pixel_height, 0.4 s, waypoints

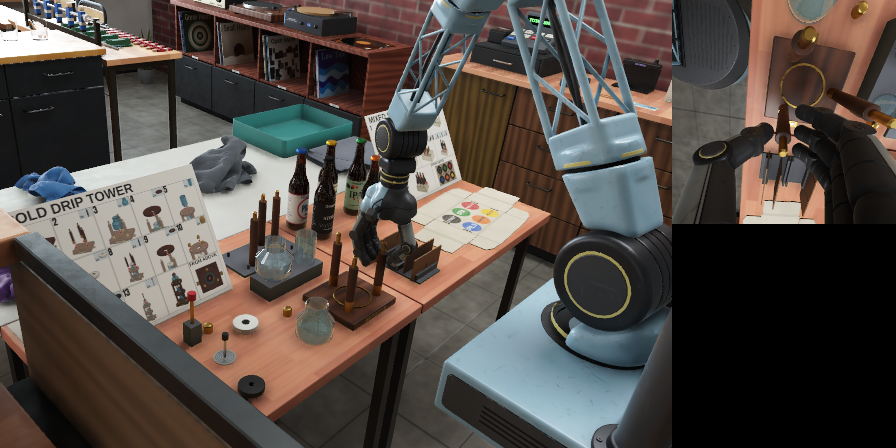R 169 649 1117, 0 100 1, -83 0 56, 27, tips 0 -26 175, 30 23 178, 0 24 178, -30 24 178. Base. Camera 772, 5 46 89, 99 -10 0

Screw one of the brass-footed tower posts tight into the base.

R382254123500401500499t500500500i500500500m500501500r500500500 B500500500
